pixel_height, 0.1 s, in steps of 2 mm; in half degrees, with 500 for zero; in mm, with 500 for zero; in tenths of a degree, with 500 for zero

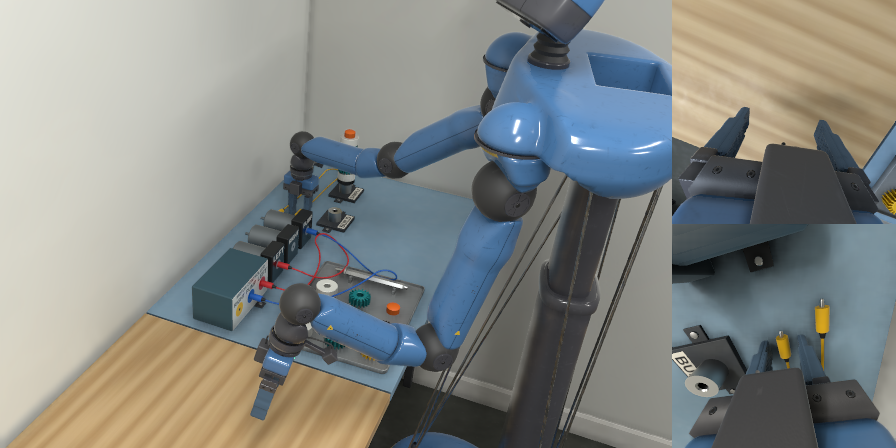R -31 1148 1958, 1 100 0, -91 1 41, 38. L -64 1046 1067, -25 97 -7, 19 12 98, 94. Base. Camera 2012, 4 52 85, 100 -7 0

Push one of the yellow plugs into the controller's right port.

R299210432500500500462 L265395483 B500500500
